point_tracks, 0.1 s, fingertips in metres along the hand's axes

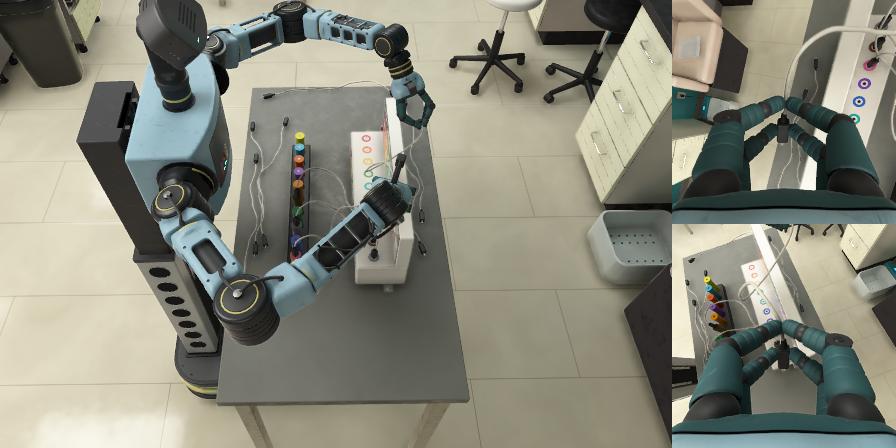R 126 -70 1175, 18 -16 97, 95 29 -13, 0, tips 18 -8 128, 19 5 128, -19 11 131, -19 -13 130. L 220 -266 1392, 39 82 42, -92 38 11, 0, tips 18 8 128, 19 -6 128, -19 -13 131, -19 11 130. Base. Camera 1306, 0 -58 -82
0: (387.8, 197.5, 1.059)
1: (387.8, 190.2, 1.177)
2: (396.5, 192.8, 1.174)
3 thumb: (0.018, -0.008, 0.128)
4 index: (0.019, 0.005, 0.128)
5 middle: (-0.019, 0.011, 0.131)
6 ring: (-0.019, -0.013, 0.130)
10: (403.8, 78.6, 1.341)
11: (415.8, 122.9, 1.393)
12: (422.9, 119.9, 1.391)
13 thumb: (0.018, 0.008, 0.128)
14 index: (0.019, -0.006, 0.128)
15 middle: (-0.019, -0.013, 0.131)
16 ring: (-0.019, 0.011, 0.130)
base: (0.000, 0.000, 0.000)

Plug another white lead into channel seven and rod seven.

0: (388.0, 197.5, 1.059)
1: (388.0, 190.2, 1.177)
2: (396.7, 192.8, 1.174)
3 thumb: (0.018, 0.012, 0.116)
4 index: (0.019, -0.025, 0.104)
5 middle: (-0.019, -0.028, 0.102)
6 ring: (-0.019, 0.026, 0.103)
10: (403.9, 78.6, 1.342)
11: (415.9, 122.9, 1.393)
12: (423.0, 119.8, 1.391)
13 thumb: (0.018, -0.012, 0.116)
14 index: (0.019, 0.023, 0.106)
15 middle: (-0.019, 0.026, 0.102)
16 ring: (-0.019, -0.028, 0.102)
base: (-0.007, 0.005, -0.014)
